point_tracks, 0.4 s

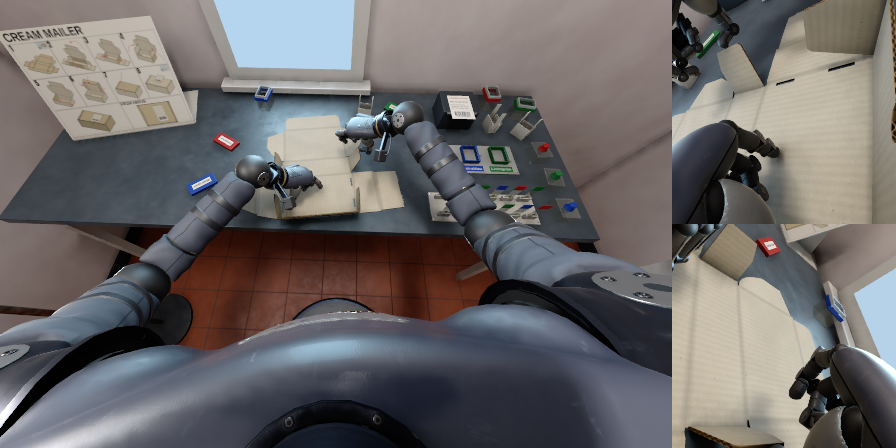R 56 -242 738, -5 19 98, -90 -44 3, 26, tips 16 20 106, 16 76 108, 6 44 74, -10 40 66, -21 39 60. L -93 -86 721, 0 42 91, -76 59 -27, 72, tips 15 13 123, 15 -104 124, 6 -43 74, -10 -40 66, -21 -39 60. Base. Camera 1386, 0 -43 -90
0: (358.5, 123.3, 0.620)
1: (359.3, 149.3, 0.737)
2: (346.3, 143.2, 0.738)
3: (0.016, 0.020, 0.106)
4: (0.016, 0.076, 0.108)
5: (0.006, 0.044, 0.074)
6: (-0.010, 0.040, 0.066)
7: (-0.021, 0.039, 0.060)
10: (299.4, 171.1, 0.611)
11: (292.8, 203.6, 0.708)
12: (316.5, 187.0, 0.733)
13: (0.015, 0.013, 0.123)
14: (0.015, -0.104, 0.124)
15: (0.006, -0.043, 0.074)
16: (-0.010, -0.040, 0.066)
17: (-0.021, -0.039, 0.060)
base: (0.000, 0.000, 0.000)

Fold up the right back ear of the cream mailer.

0: (347.6, 127.0, 0.631)
1: (350.2, 152.3, 0.747)
2: (337.0, 146.1, 0.749)
3: (0.019, 0.018, 0.106)
4: (0.016, 0.077, 0.107)
6: (-0.010, 0.040, 0.067)
7: (-0.021, 0.040, 0.059)
10: (299.5, 175.2, 0.627)
11: (295.0, 205.3, 0.725)
12: (314.4, 191.8, 0.746)
13: (0.016, -0.010, 0.128)
14: (0.017, -0.092, 0.127)
